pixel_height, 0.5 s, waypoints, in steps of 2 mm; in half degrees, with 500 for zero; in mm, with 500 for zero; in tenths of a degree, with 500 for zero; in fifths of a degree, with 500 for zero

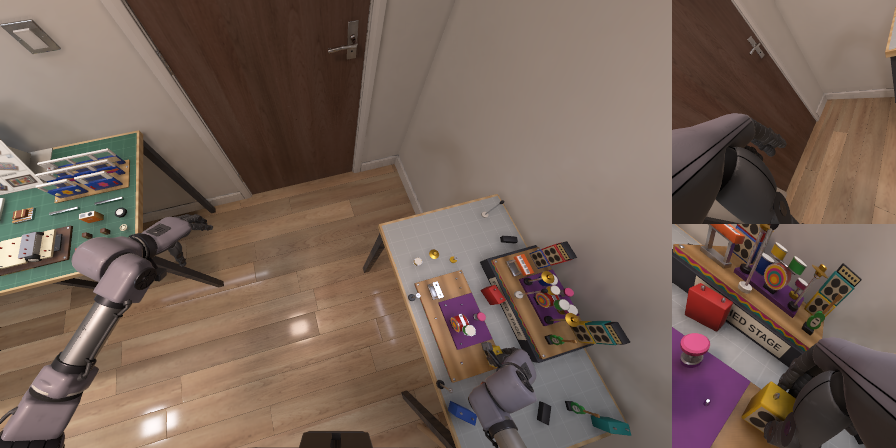R 484 851 -94, 0 100 0, 97 0 25, 27, tips 15 24 125, 22 66 126, 5 66 125, -12 43 55, -28 41 51. L -392 677 204, 0 100 0, -38 0 -93, 96, tips 15 12 123, 26 -105 124, 5 -106 125, -16 -106 122, -40 -102 103. Base. Head 0 69. Camera 1707, 0 93 36, 100 0 0

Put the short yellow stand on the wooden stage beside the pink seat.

R500355437500500500516t500494500i501509500m500509500r500499506l500499504 Lt500500500i500500500m500500500 B500500500
